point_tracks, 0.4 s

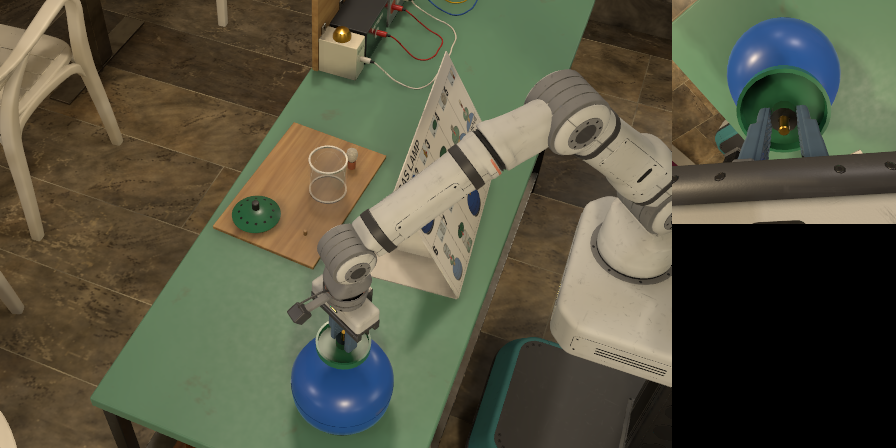R 13 187 1426, -1 64 77, -65 -59 48, 24. Base. Camera 1414, 1 -64 -76
0: (344.4, 294.4, 1.334)
1: (351.8, 345.3, 1.415)
2: (334.1, 327.9, 1.437)
base: (0.000, 0.000, 0.000)

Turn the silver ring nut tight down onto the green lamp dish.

0: (345.1, 294.3, 1.333)
1: (354.3, 347.5, 1.412)
2: (331.7, 325.2, 1.438)
